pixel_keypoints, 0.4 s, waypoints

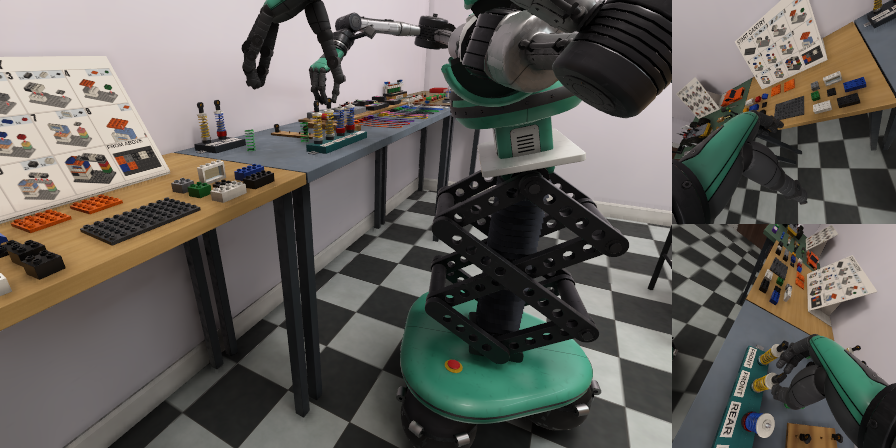R -21 -365 1065, 4 91 42, -71 32 -63, 25, tips 15 27 125, 24 67 125, 6 66 125, -10 40 66, -22 39 59. L -54 -211 522, 4 91 42, 99 1 -12, 96, tips 15 12 123, 21 -106 124, 4 -106 125, -13 -107 122, -28 -104 102. Base. Camera 1042, -3 -91 -41

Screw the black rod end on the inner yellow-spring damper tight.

R490246501491312503492314499t500506500i500496500m500495500r500500500l500500500 L453137500 B500500500
